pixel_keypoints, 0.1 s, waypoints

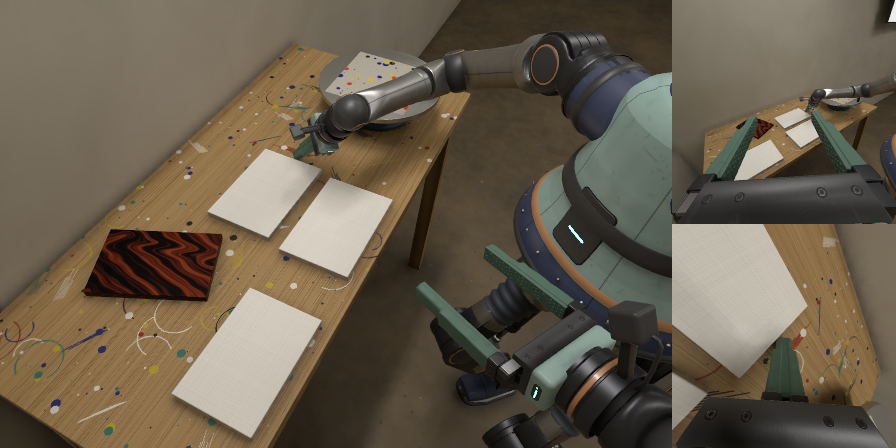R -85 -160 1156, -50 23 84, -22 -97 13, 0. L 127 52 507, -54 -53 66, 84 -39 37, 80. Camera 795, 1 -65 -76

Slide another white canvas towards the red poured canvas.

R484370494461407494458391494 L724702500
